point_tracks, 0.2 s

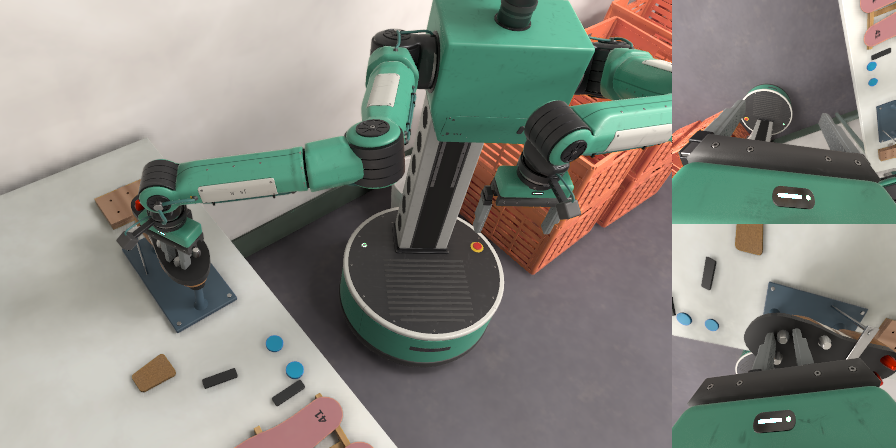R -315 69 1154, -7 64 76, -88 -40 25, 26. L 302 2 990, -7 64 77, -100 -2 -8, 110. Base. Camera 1125, 7 -64 -77
0: (168.2, 218.5, 1.062)
1: (186.5, 262.3, 1.148)
2: (167.5, 252.7, 1.160)
10: (535.6, 174.9, 0.898)
11: (474.8, 223.3, 0.985)
12: (548.8, 224.7, 0.995)
base: (0.000, 0.000, 0.000)

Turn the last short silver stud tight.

0: (168.2, 218.7, 1.063)
1: (189.7, 259.9, 1.153)
2: (164.6, 255.5, 1.155)
10: (535.4, 174.8, 0.898)
11: (474.7, 223.2, 0.985)
12: (548.8, 224.5, 0.995)
